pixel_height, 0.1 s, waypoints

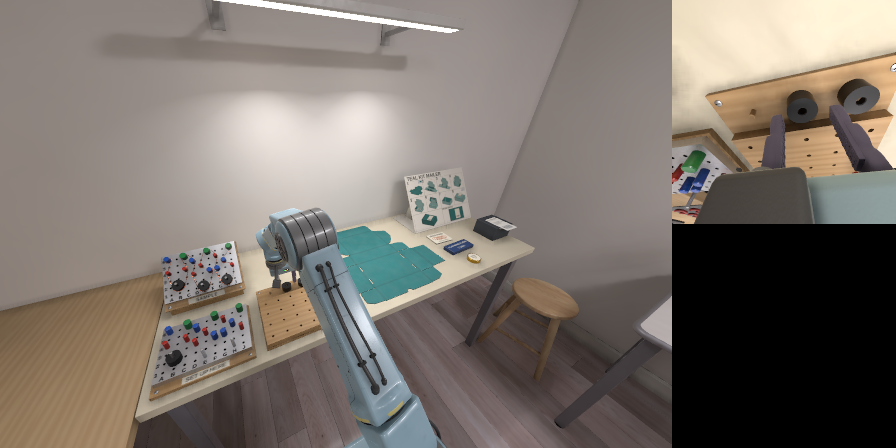R -201 586 592, 0 100 0, 91 -1 42, 46. Camera 610, 0 50 87, 100 0 0

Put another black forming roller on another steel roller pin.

R279282024500500500500
